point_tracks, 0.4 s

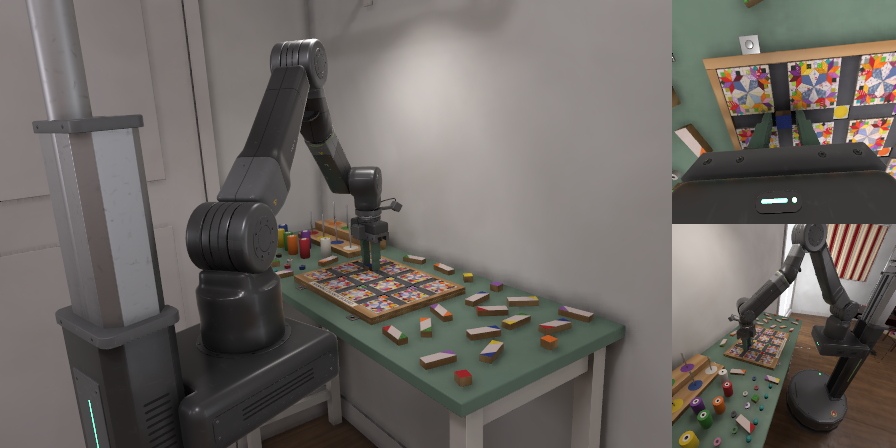R 94 106 1417, 7 97 24, 53 17 -83, 34. Base. Camera 478, -6 -97 -24
0: (367.8, 219.1, 1.388)
1: (364.3, 260.3, 1.439)
2: (376.0, 265.0, 1.395)
base: (0.000, 0.000, 0.000)

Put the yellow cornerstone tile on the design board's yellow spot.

0: (375.5, 212.2, 1.374)
1: (372.7, 253.8, 1.426)
2: (383.7, 258.5, 1.380)
